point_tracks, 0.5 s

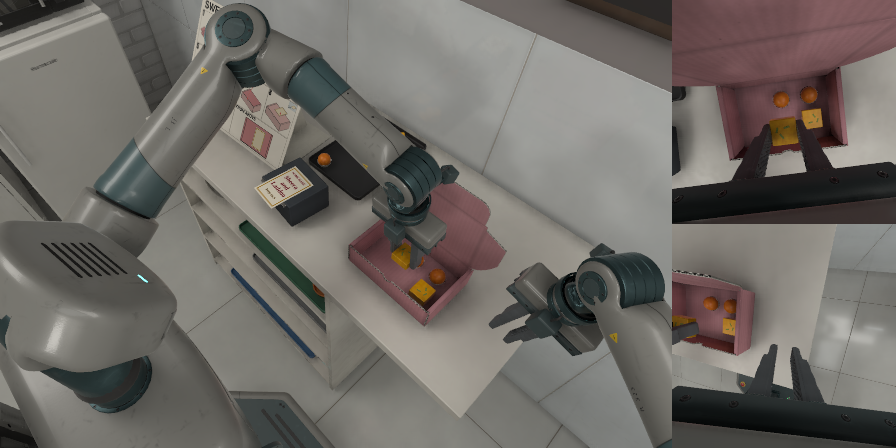R 292 181 744, -18 42 89, 66 72 -21, 22. L 139 60 855, 11 50 86, 69 59 -43, 40. Camera 819, 0 -59 -80
0: (546.1, 310.9, 0.637)
1: (494.6, 318.2, 0.748)
2: (512.8, 337.0, 0.739)
10: (406.6, 223.2, 0.752)
11: (416.2, 262.7, 0.842)
12: (393.6, 244.3, 0.868)

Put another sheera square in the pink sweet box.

0: (546.1, 310.8, 0.637)
1: (494.6, 318.2, 0.748)
2: (512.8, 337.0, 0.739)
10: (402.0, 243.6, 0.804)
11: (411.0, 278.3, 0.895)
12: (390.7, 261.3, 0.920)
